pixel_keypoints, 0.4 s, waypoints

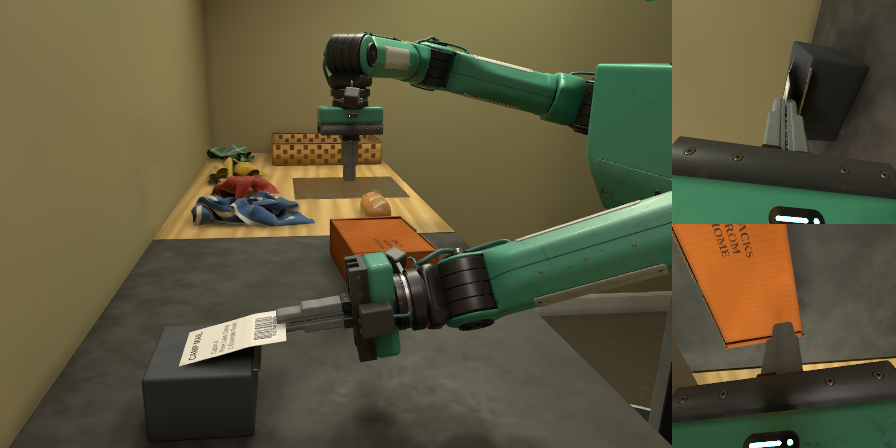R 24 -92 1036, -1 96 28, -98 4 -17, 0. L -54 107 636, -99 15 -7, 12 95 29, 0. Base. Camera 382, 0 -96 -28

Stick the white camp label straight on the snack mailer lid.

R514324500518424500507424500 L574558533474590531473572534 B499500500
